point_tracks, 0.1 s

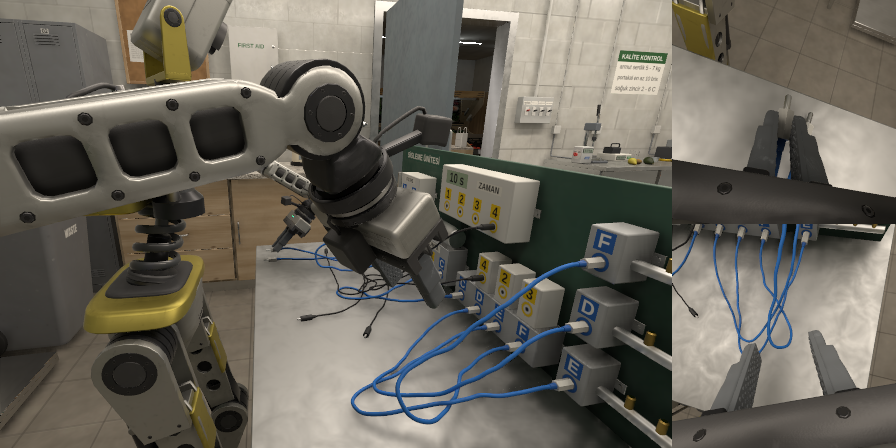R 78 61 357, 46 68 57, 60 24 -77, 45. L -187 72 1091, -64 77 -2, -35 -27 90, 12. Base. Camera 445, 1 -96 -29
0: (361.5, 199.3, 0.289)
1: (387.6, 271.2, 0.382)
2: (436.0, 294.6, 0.332)
10: (300.4, 216.7, 1.094)
11: (275.0, 244.1, 1.106)
12: (277.1, 247.4, 1.077)
base: (0.000, 0.000, 0.000)

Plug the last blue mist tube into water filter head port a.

0: (361.6, 199.4, 0.289)
1: (387.7, 271.3, 0.382)
2: (436.2, 294.7, 0.332)
10: (302.3, 209.8, 1.117)
11: (278.8, 238.9, 1.103)
12: (281.7, 240.7, 1.088)
